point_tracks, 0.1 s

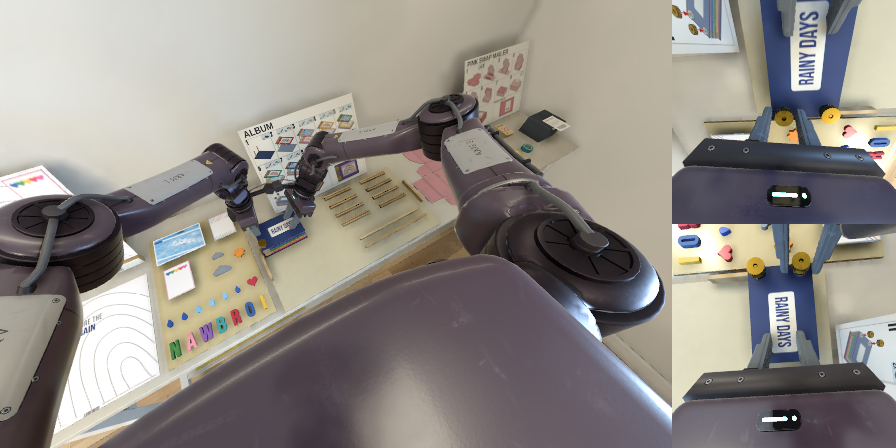R -154 -11 748, -44 67 60, -51 -73 45, 34. L -263 11 730, 0 53 85, 39 78 -49, 34. Base. Head -31 58. Camera 700, 0 -53 -85
0: (301.4, 192.8, 0.676)
1: (292.4, 225.8, 0.736)
2: (285.6, 214.0, 0.760)
10: (241.3, 204.1, 0.628)
11: (256.1, 232.9, 0.717)
12: (252.6, 219.8, 0.743)
base: (0.000, 0.000, 0.000)
head: (-0.537, 1.012)

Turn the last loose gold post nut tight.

0: (301.7, 193.6, 0.678)
1: (292.9, 226.4, 0.739)
2: (286.1, 214.7, 0.763)
10: (241.1, 204.4, 0.628)
11: (259.9, 230.7, 0.722)
12: (248.7, 221.8, 0.739)
